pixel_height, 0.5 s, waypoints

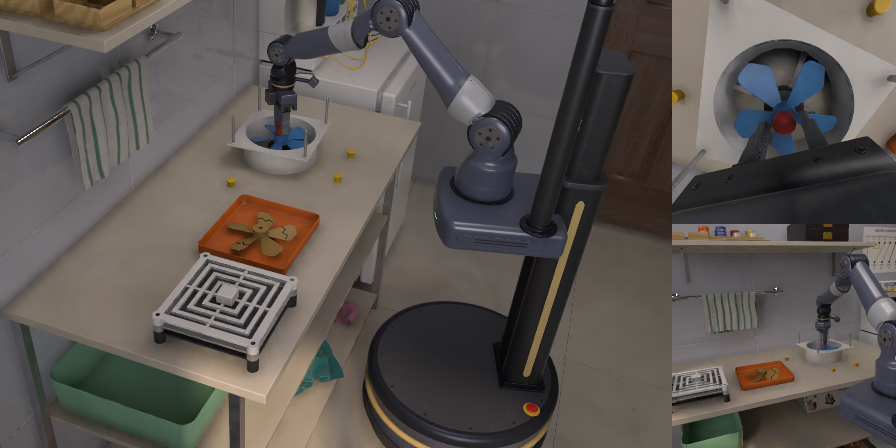R -83 993 1833, 0 100 -1, 39 -1 -92, 44. Base. Camera 1087, 4 58 81, 100 -7 0

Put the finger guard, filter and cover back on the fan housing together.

R281103169502493505532 B500500500
